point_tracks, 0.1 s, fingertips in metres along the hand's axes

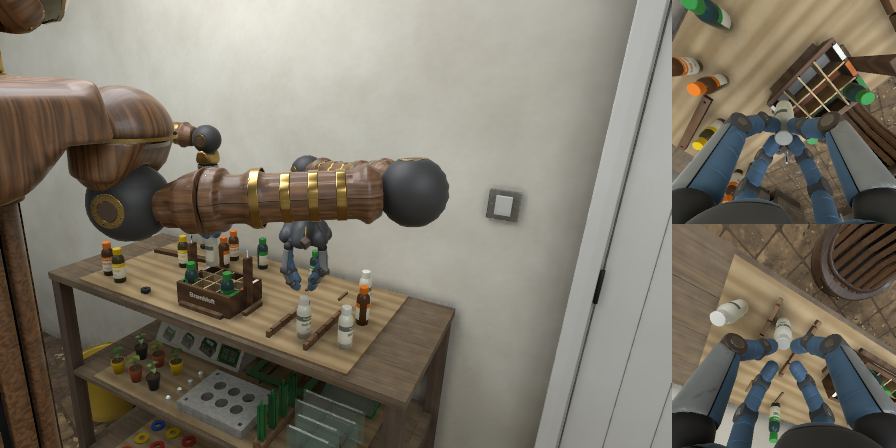R -81 146 1127, -5 95 31, -74 -24 63, 32, tips 0 -26 179, 26 0 179, 0 26 179, -25 0 179. L -385 24 1351, -4 95 31, 89 18 -42, 20, tips 0 19 177, 20 0 178, 0 -20 178, -19 0 178. Base. Camera 1497, 5 -95 -30
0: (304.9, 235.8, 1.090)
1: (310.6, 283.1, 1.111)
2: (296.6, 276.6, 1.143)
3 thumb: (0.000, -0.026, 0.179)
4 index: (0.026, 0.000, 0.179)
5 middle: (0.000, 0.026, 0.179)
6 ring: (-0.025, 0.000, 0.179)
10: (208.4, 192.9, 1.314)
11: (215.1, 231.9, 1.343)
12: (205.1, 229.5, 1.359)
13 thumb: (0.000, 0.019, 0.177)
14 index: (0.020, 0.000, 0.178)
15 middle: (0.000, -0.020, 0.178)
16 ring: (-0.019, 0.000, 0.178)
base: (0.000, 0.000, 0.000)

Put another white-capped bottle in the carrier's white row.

0: (304.7, 240.3, 1.094)
1: (310.8, 287.6, 1.113)
2: (296.1, 280.6, 1.148)
3 thumb: (0.000, -0.028, 0.179)
4 index: (0.028, 0.000, 0.179)
5 middle: (0.000, 0.028, 0.179)
6 ring: (-0.027, 0.000, 0.179)
10: (208.4, 194.3, 1.315)
11: (213.3, 232.9, 1.347)
12: (207.0, 231.3, 1.358)
13 thumb: (0.000, 0.009, 0.172)
14 index: (0.003, 0.000, 0.168)
15 middle: (0.000, -0.003, 0.168)
16 ring: (-0.002, 0.000, 0.168)
